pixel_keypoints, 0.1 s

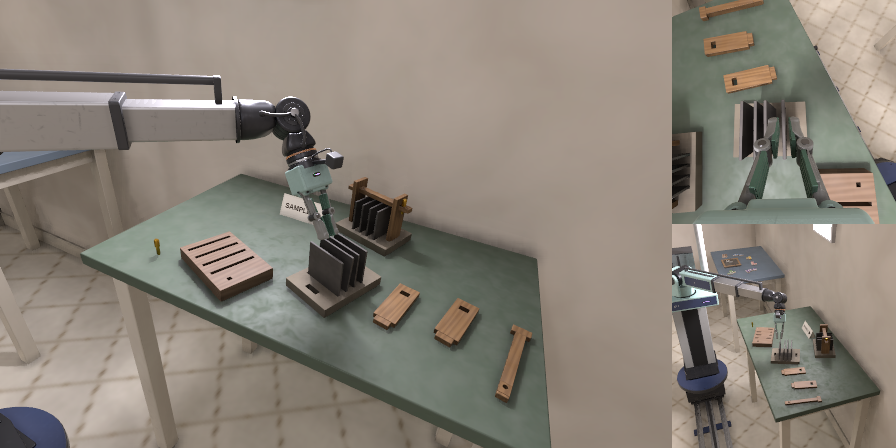R -18 11 724, 32 95 8, -72 29 -63, 12. Base. Camera 1370, 9 -86 -50

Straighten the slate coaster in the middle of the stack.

R471422500 B504500500
